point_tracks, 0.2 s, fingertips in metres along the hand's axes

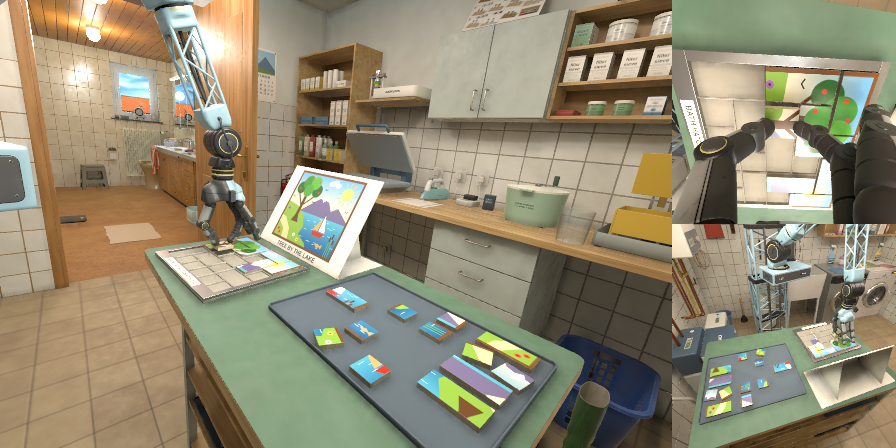R -340 40 929, -9 96 25, 71 -12 70, 24, tips 0 -25 176, 30 106 171, 0 22 178, -30 98 175. Base. Camera 363, 8 -96 -26
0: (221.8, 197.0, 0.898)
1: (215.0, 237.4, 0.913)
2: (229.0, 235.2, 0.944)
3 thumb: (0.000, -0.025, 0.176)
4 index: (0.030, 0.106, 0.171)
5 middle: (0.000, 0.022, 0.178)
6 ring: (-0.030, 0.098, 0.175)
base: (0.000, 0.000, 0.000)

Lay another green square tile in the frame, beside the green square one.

0: (221.8, 198.0, 0.899)
1: (217.4, 238.0, 0.919)
2: (226.7, 236.5, 0.940)
3 thumb: (0.000, -0.017, 0.173)
4 index: (0.030, 0.108, 0.170)
5 middle: (0.000, 0.010, 0.174)
